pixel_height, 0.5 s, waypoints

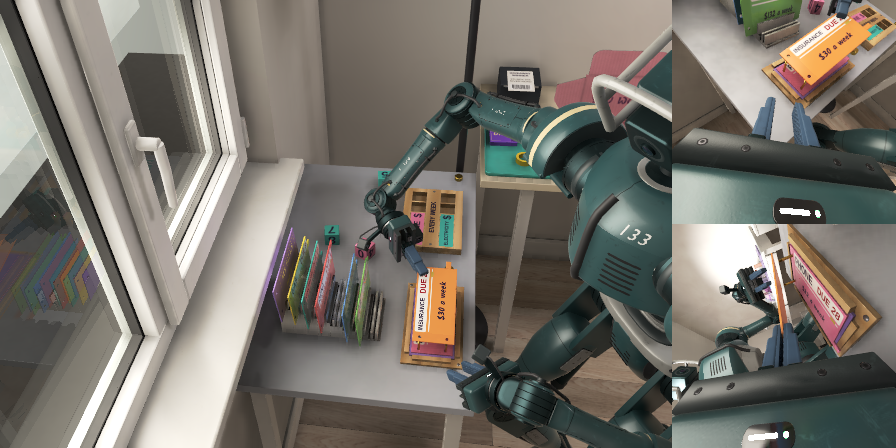R 136 1082 1013, 40 19 -90, 2 98 22, 2. L 186 1091 755, -43 57 70, 85 0 52, 25. Base. Camera 1161, -3 68 74, 100 5 0

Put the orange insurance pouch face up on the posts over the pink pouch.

R421274069500500500498 B500500500
